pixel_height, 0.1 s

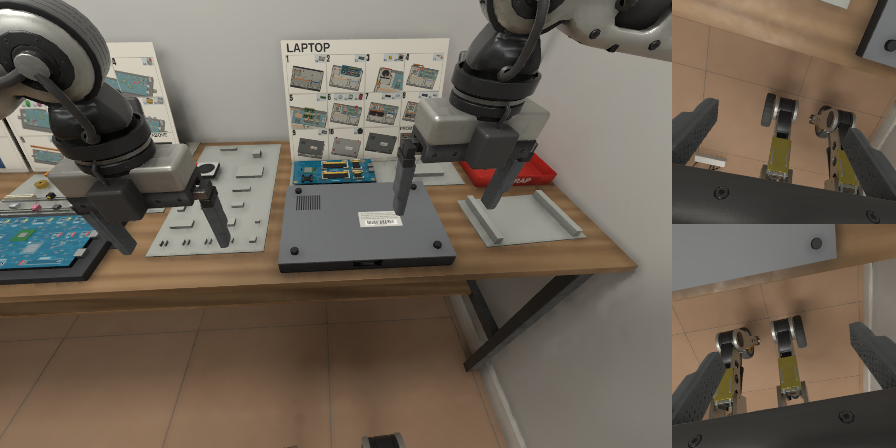R 140 224 259, 0 100 0, 100 0 10, 110. L -206 259 224, 0 100 0, 100 0 10, 110. Base. Head -6 46. Camera 441, 0 72 70, 100 0 0

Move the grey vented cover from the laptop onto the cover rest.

R445200217 L174239182 B502500485 E500500
